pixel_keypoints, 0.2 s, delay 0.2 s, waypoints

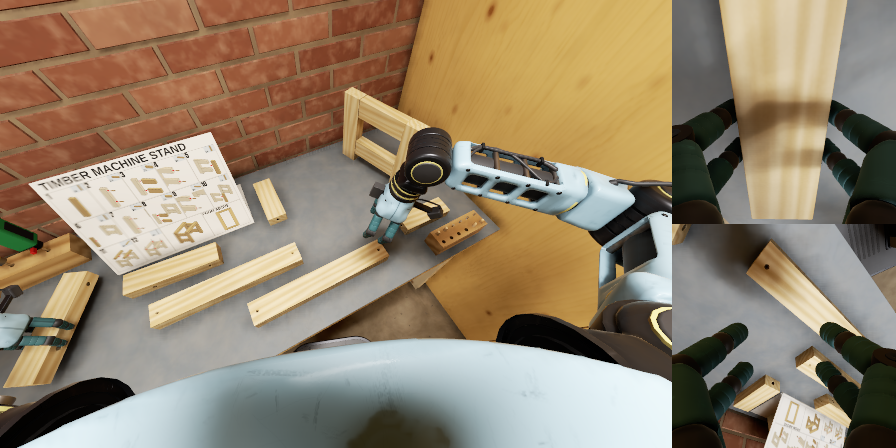R 99 0 550, -19 46 87, -32 80 -50, 55, tips 19 -36 131, 19 36 131, -19 35 131, -19 -35 131. L -700 273 567, 1 52 86, 100 -9 4, 56, tips 18 35 130, 19 -37 131, -19 -37 131, -19 35 131. Base. Camera 1449, 0 -51 -86

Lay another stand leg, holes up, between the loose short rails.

R554466484528473488527521504t500500500i500500500m500500501r500500500 L145622390229643395207640417t500480496i500535490m500534491r500468491 B500500500
